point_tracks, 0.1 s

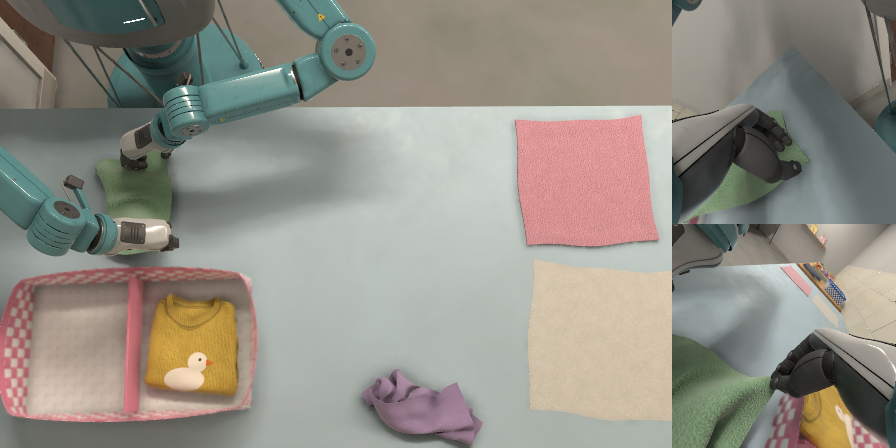R -311 33 1213, 2 23 97, 100 -1 -2, 0, tips 16 38 125, 20 45 124, 6 49 126. L -352 -130 1311, 0 24 97, 98 -21 6, 27, tips 15 -26 124, 21 -67 126, 4 -68 126. Base. Camera 2042, 0 -23 -97
0: (140.2, 226.2, 1.097)
1: (154.7, 241.4, 1.214)
2: (165.9, 241.3, 1.213)
3: (0.016, 0.038, 0.125)
4: (0.020, 0.045, 0.124)
5: (0.006, 0.049, 0.126)
10: (134.6, 132.4, 1.195)
11: (164.2, 153.1, 1.312)
12: (140.1, 158.1, 1.310)
13: (0.015, -0.026, 0.124)
14: (0.021, -0.067, 0.126)
15: (0.004, -0.068, 0.126)
base: (0.000, 0.000, 0.000)

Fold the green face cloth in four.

3: (0.019, 0.071, 0.109)
4: (0.019, 0.029, 0.115)
5: (0.005, 0.036, 0.119)
10: (135.0, 133.0, 1.198)
11: (164.6, 153.6, 1.316)
12: (140.5, 158.6, 1.313)
13: (0.015, -0.026, 0.125)
14: (0.021, -0.068, 0.126)
15: (0.004, -0.069, 0.126)
